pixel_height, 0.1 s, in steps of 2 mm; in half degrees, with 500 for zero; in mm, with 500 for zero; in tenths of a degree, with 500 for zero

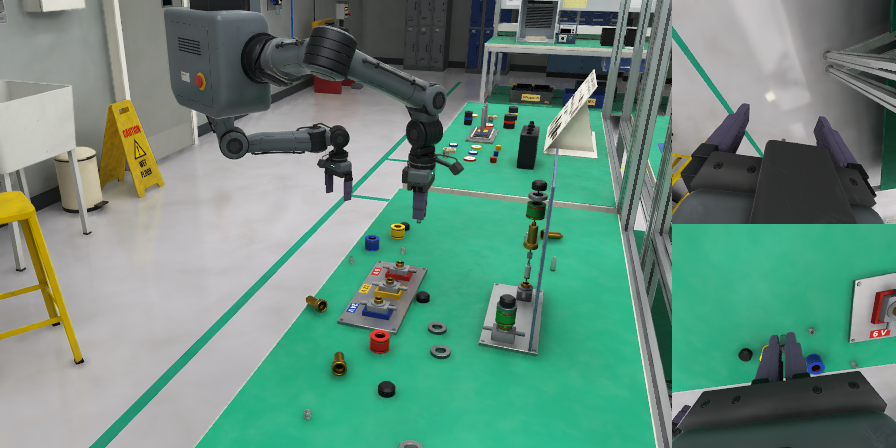R 211 576 1446, 0 100 0, -33 0 -94, 10. L 11 763 2108, 0 100 0, 62 0 -78, 94. Base. Camera 1468, 0 39 92, 100 0 0

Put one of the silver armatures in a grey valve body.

R414220446500500500490 L337192352500500500500 B500500500
